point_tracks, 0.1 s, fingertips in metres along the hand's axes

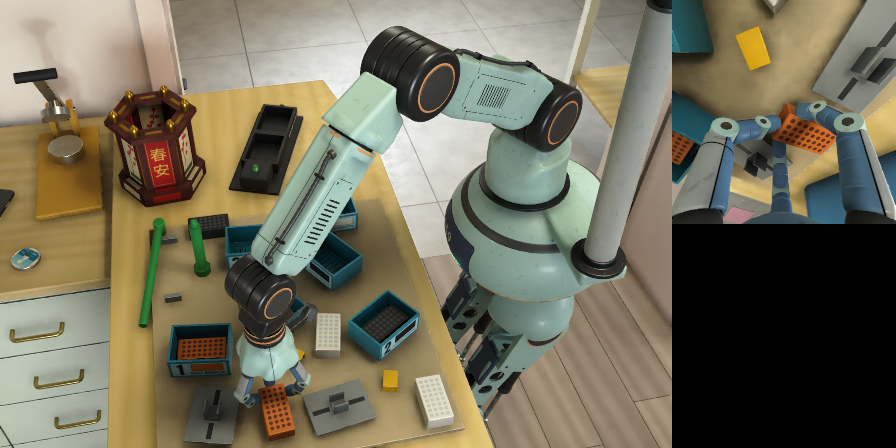R -103 263 1156, -1 70 71, 28 68 -67, 29, tips 0 -13 142, 26 8 146, -26 8 146. Base. Camera 1046, 1 -71 -70
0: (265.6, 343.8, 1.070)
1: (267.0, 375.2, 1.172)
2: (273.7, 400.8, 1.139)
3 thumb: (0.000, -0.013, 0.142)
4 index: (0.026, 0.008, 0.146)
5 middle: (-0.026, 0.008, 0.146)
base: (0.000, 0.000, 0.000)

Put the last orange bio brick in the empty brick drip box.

0: (266.8, 321.9, 1.057)
1: (265.4, 356.3, 1.156)
2: (271.2, 374.3, 1.135)
3 thumb: (0.000, -0.012, 0.141)
4 index: (0.007, 0.004, 0.138)
5 middle: (-0.007, 0.005, 0.138)
